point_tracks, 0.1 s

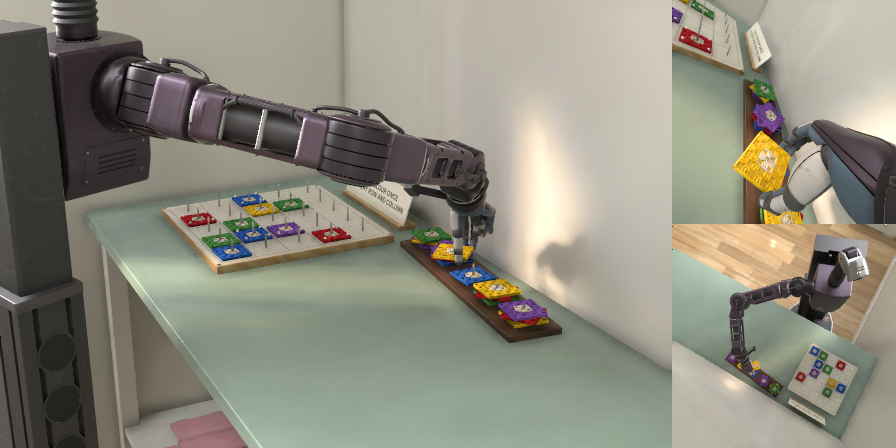R 212 43 1739, 2 94 34, 35 -32 88, 55, tips 13 5 104, 20 72 105, 6 73 105, -8 34 50, -18 34 46. Base. Camera 717, -1 -94 -34
0: (464.8, 180.0, 1.698)
1: (457.7, 257.3, 1.706)
2: (468.5, 241.6, 1.772)
3: (0.013, 0.005, 0.104)
4: (0.020, 0.072, 0.105)
5: (0.006, 0.073, 0.105)
6: (-0.008, 0.034, 0.050)
7: (-0.018, 0.034, 0.046)
base: (0.000, 0.000, 0.000)

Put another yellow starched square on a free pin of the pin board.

0: (435.9, 173.7, 1.731)
1: (431.4, 248.0, 1.745)
2: (438.3, 235.7, 1.799)
3: (0.012, 0.012, 0.104)
4: (0.020, 0.069, 0.105)
5: (0.005, 0.069, 0.104)
6: (-0.009, 0.035, 0.050)
